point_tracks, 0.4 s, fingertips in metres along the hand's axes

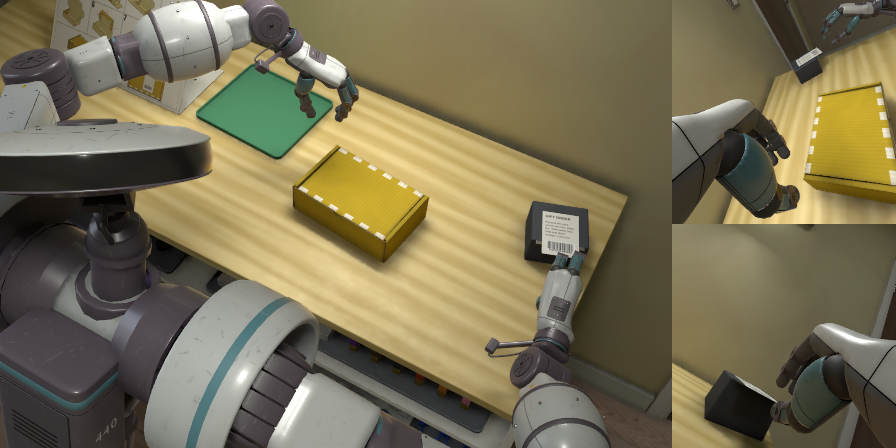R 449 97 1594, 34 -29 89, 24 -89 -38, 21, tips 21 37 154, 30 79 154, 6 79 155. L -23 -244 1739, 1 63 78, -100 -3 4, 40, tips 21 -27 153, 30 -88 154, 5 -88 155. Base. Camera 2206, 3 -63 -78
0: (555.3, 294.6, 1.487)
1: (557.5, 281.0, 1.602)
2: (564.6, 262.9, 1.586)
3 thumb: (0.021, 0.037, 0.154)
4 index: (0.030, 0.079, 0.154)
5 middle: (0.006, 0.079, 0.155)
10: (323.0, 67.2, 1.646)
11: (310.5, 110.1, 1.740)
12: (338.3, 110.8, 1.738)
13 thumb: (0.021, -0.027, 0.153)
14 index: (0.030, -0.088, 0.154)
15 middle: (0.005, -0.088, 0.155)
base: (0.000, 0.000, 0.000)

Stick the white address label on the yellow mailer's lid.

0: (553.0, 294.6, 1.501)
1: (555.7, 281.3, 1.616)
2: (562.8, 263.4, 1.600)
4 index: (0.030, 0.079, 0.155)
10: (322.9, 67.3, 1.646)
11: (310.4, 110.2, 1.740)
12: (338.2, 110.9, 1.738)
